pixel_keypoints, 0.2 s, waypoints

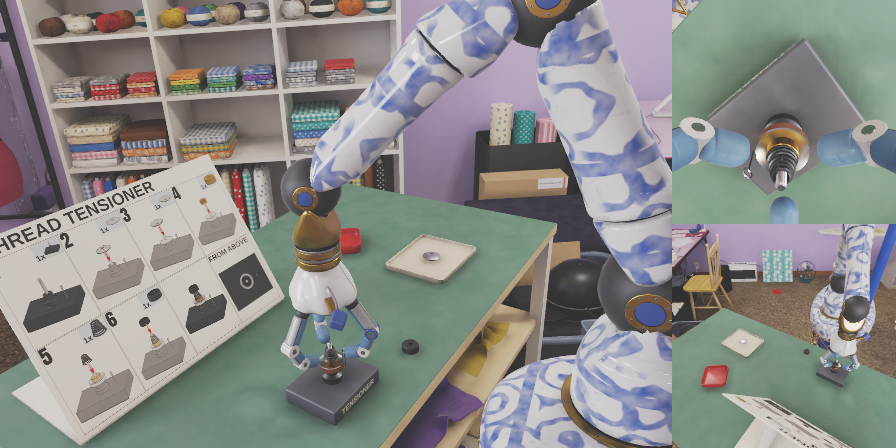R -9 183 791, 8 90 42, -96 -4 28, 44, tips 0 -30 132, 26 15 133, -26 15 133. Base. Camera 565, -7 -91 -42

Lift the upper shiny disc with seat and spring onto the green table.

R486597507513709507473701505t500501500i500500500m500500500
